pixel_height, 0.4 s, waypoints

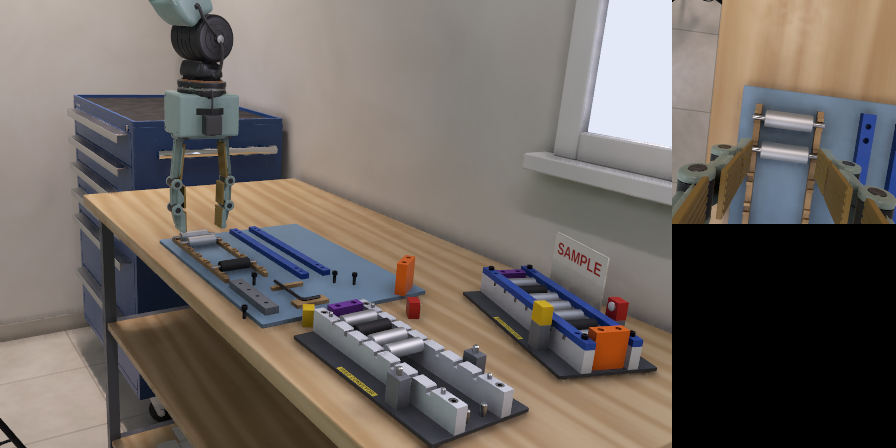R -244 360 1260, 0 100 0, 84 0 54, 69. Base. Camera 429, 2 27 96, 100 -6 0

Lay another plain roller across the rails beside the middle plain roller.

R200226049500500500500 B500500500
